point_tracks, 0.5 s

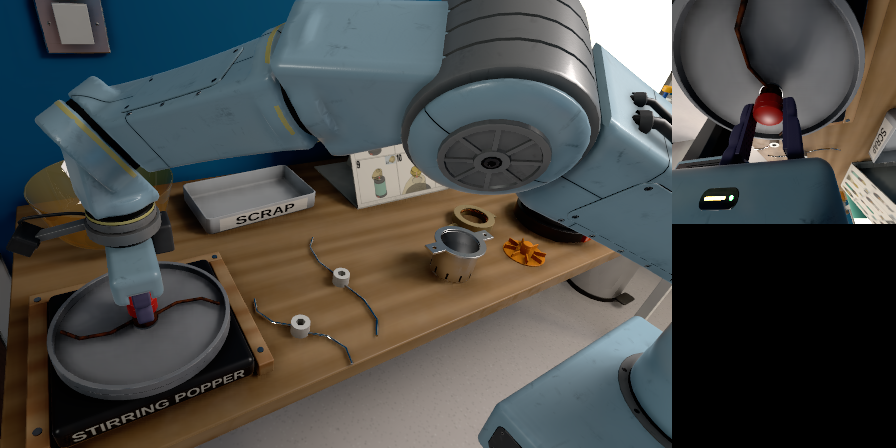R -229 78 477, -11 81 57, -46 -55 69, 30. Camera 440, 11 -82 -57
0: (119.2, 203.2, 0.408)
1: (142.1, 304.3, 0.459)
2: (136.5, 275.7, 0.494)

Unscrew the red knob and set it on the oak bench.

0: (103.2, 211.1, 0.396)
1: (135.9, 298.9, 0.466)
2: (116.2, 298.5, 0.463)
